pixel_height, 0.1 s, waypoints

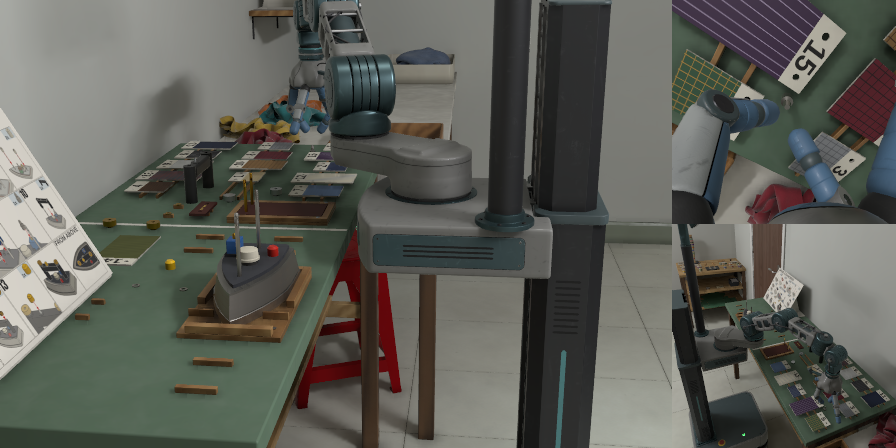R -65 422 2090, 0 100 0, -95 0 32, 19, tips 0 -19 157, 124 0 138, 0 19 157, -124 0 138. Base. Camera 493, -1 31 95, 100 2 0

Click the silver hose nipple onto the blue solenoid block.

R312128064501499500501t500500500i500500500m500500500r500500500 B500500500
